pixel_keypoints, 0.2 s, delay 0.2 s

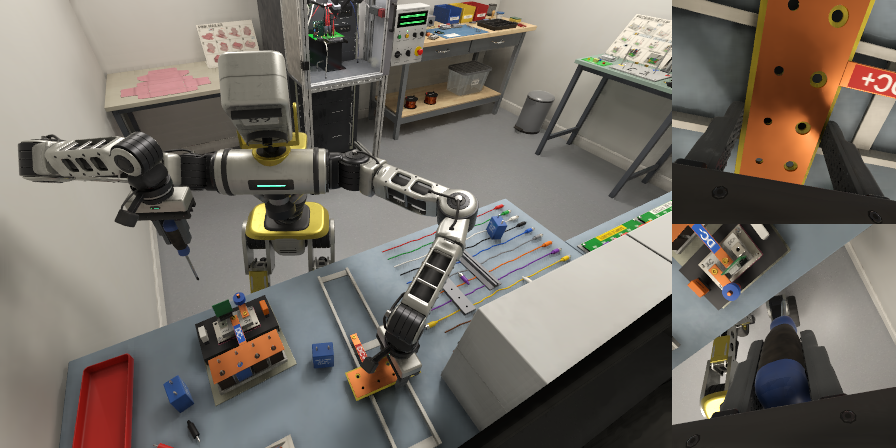R -346 29 704, 0 72 69, -100 4 -4, 29. L 134 344 769, -1 72 69, -37 -65 67, 65. Base. Camera 807, 0 -72 -69

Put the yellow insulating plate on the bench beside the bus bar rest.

R321454500346518499338518501 L562680505547693500563737509 B500500500
